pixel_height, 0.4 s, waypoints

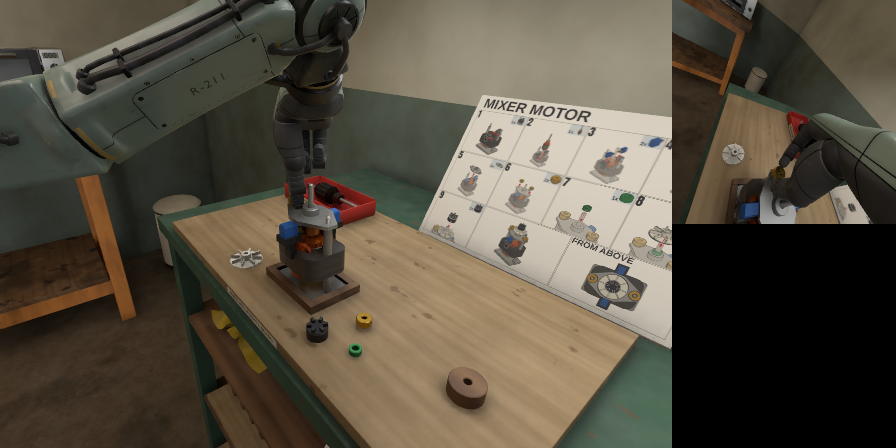R -55 193 509, 0 100 0, -16 0 99, 8, tips 19 37 149, 21 77 150, 8 52 90, -13 48 79. Camera 350, 1 43 90, 100 -2 0

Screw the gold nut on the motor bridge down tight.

R295191156500526500499t500499500i500496501m500500500
